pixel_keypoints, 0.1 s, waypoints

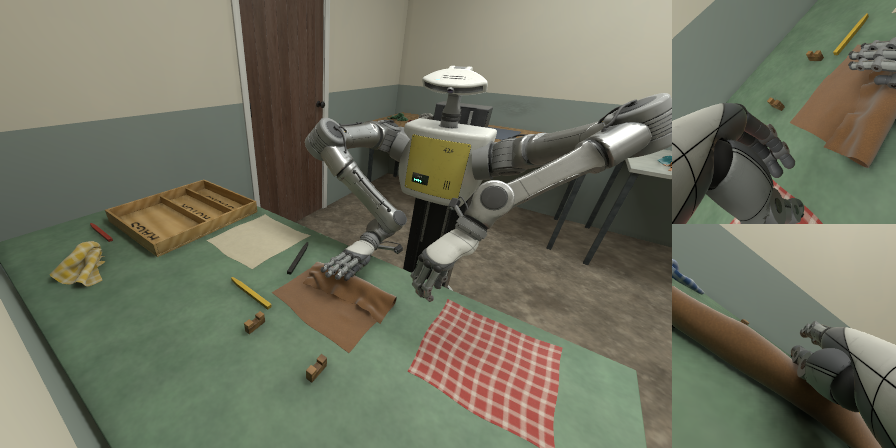R 32 182 888, -39 92 -5, -45 -24 -86, 39, tips 30 105 101, 28 154 105, 5 166 110, -19 156 106. L 218 144 700, -3 87 50, 88 -21 42, 32, tips 15 -27 134, 25 -75 135, 6 -75 136, -11 -75 132. Base. Camera 1410, 3 -87 -50

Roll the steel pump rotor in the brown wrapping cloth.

R527533505516590510507588502t499497504i500500501 L603527501599587499585596503t500501500i500500500m500500500r500500500 B500500500
